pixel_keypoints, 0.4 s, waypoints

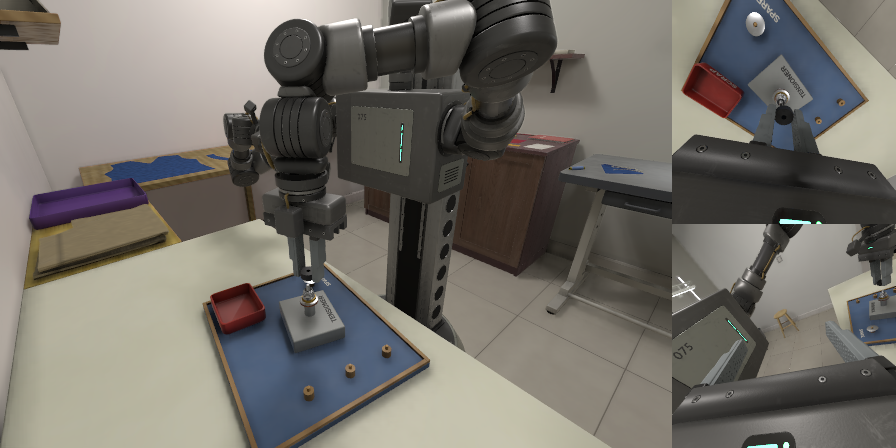R -88 -206 797, 81 29 -51, -57 59 -58, 110. L -42 70 482, 3 91 42, 87 19 -46, 23. Camera 388, -3 -91 -42

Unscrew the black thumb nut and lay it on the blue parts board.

R431366499 L482474421491602415481580443
